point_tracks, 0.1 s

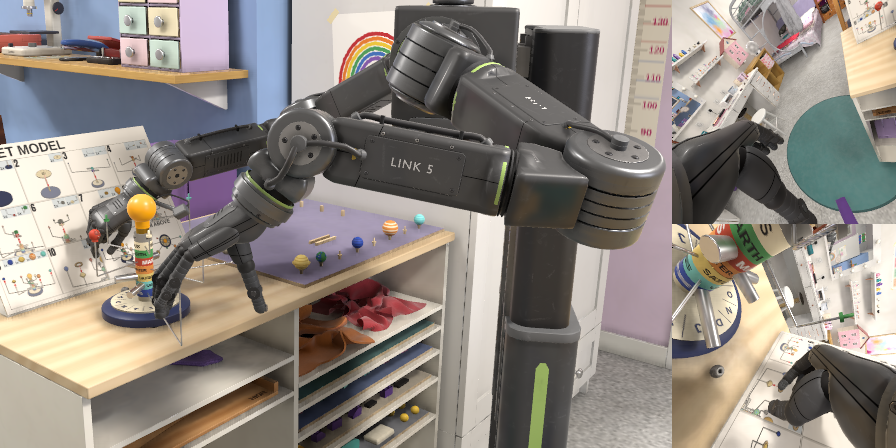R -427 50 1450, -37 75 55, -68 18 -71, 8, tips 12 25 105, 13 54 105, 5 36 62, -8 34 54, -18 33 49. L -130 84 831, -2 96 27, 100 1 4, 81, tips 13 10 103, 18 -89 104, 3 -90 105, -11 -90 102, -24 -88 86. Base. Camera 525, 2 -96 -27
0: (117.4, 200.6, 1.383)
1: (109.7, 248.7, 1.459)
2: (96.3, 251.8, 1.440)
3: (0.012, 0.025, 0.105)
4: (0.013, 0.054, 0.105)
5: (0.005, 0.036, 0.062)
6: (-0.008, 0.034, 0.054)
7: (-0.018, 0.033, 0.049)
10: (209.5, 192.2, 0.798)
11: (259.7, 303.3, 0.833)
12: (163.8, 302.5, 0.829)
13: (0.013, 0.010, 0.103)
14: (0.018, -0.089, 0.104)
15: (0.003, -0.090, 0.105)
16: (-0.011, -0.090, 0.102)
17: (-0.024, -0.088, 0.086)
base: (0.000, 0.000, 0.000)

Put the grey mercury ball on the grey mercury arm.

0: (115.2, 196.5, 1.386)
1: (116.0, 248.9, 1.459)
2: (98.4, 252.2, 1.437)
3: (0.012, 0.020, 0.104)
4: (0.012, 0.059, 0.105)
5: (0.005, 0.036, 0.063)
6: (-0.008, 0.034, 0.055)
10: (209.7, 192.1, 0.799)
11: (259.7, 303.2, 0.833)
12: (163.9, 302.3, 0.829)
